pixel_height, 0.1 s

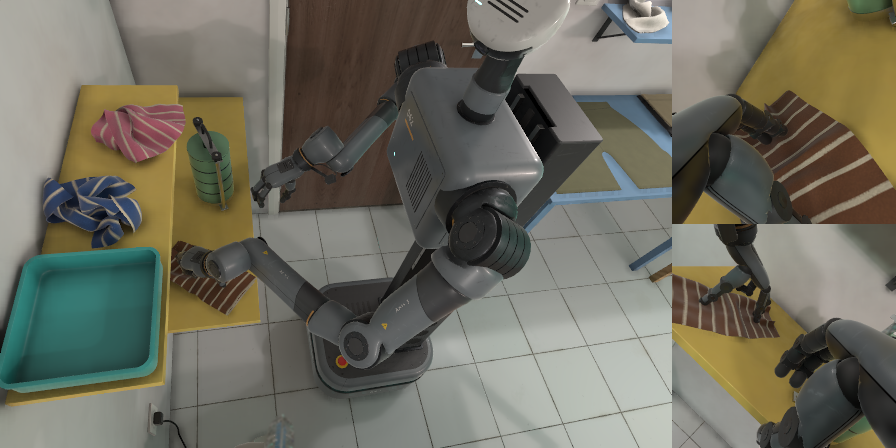R -51 923 695, -20 98 -8, -90 -21 -37, 48, tips 17 15 124, 26 79 125, 6 79 124, -13 40 67. L -213 1012 506, -2 100 1, 87 3 -50, 96, tips 17 13 122, 29 -103 125, 6 -107 125, -13 -40 66. Base. Camera 1026, 11 82 56, 99 -14 0

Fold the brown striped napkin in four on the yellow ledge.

R271199104500500500499t500500500i500500500m500500500r500500500 L203272012500487499500t502498500i500497499m500501500r500500499 B500500500
